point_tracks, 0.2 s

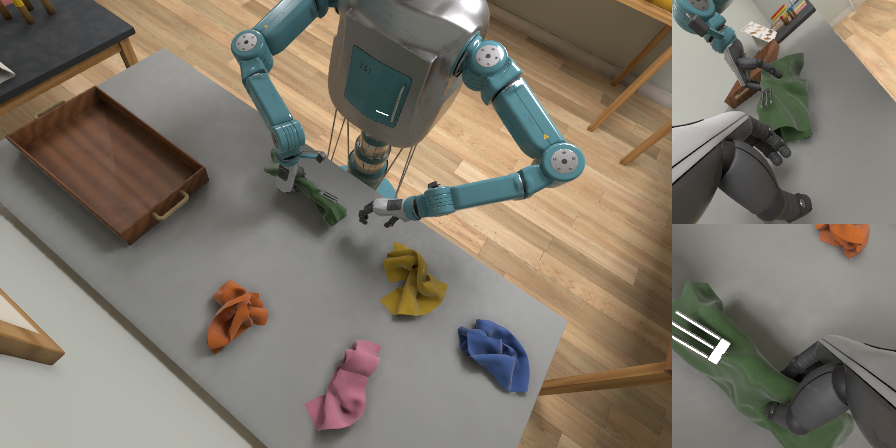R -110 -126 1094, 27 -3 96, -54 82 17, 8, tips 16 33 123, 21 58 125, 4 55 126. L 120 -8 1069, -20 45 87, 96 28 8, 49, tips 15 -15 125, 21 -79 125, 4 -79 125. Base. Camera 1792, 12 -47 -87
0: (282.1, 177.4, 0.978)
1: (300.8, 177.1, 1.092)
2: (295.8, 185.0, 1.097)
3: (0.016, 0.033, 0.123)
4: (0.021, 0.058, 0.125)
5: (0.004, 0.055, 0.126)
10: (389.4, 199.4, 0.965)
11: (387.0, 223.4, 1.072)
12: (364.5, 216.9, 1.066)
13: (0.015, -0.015, 0.125)
14: (0.021, -0.079, 0.125)
15: (0.004, -0.079, 0.125)
base: (0.000, 0.000, 0.000)

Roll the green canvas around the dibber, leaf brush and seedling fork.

0: (278.8, 176.7, 0.958)
1: (294.4, 182.4, 1.075)
2: (290.5, 187.9, 1.076)
3: (0.016, 0.040, 0.122)
4: (0.021, 0.053, 0.123)
5: (0.004, 0.051, 0.123)
10: (389.5, 199.4, 0.965)
11: (387.0, 223.4, 1.072)
12: (364.6, 216.9, 1.066)
13: (0.015, -0.014, 0.125)
14: (0.021, -0.078, 0.125)
15: (0.004, -0.078, 0.125)
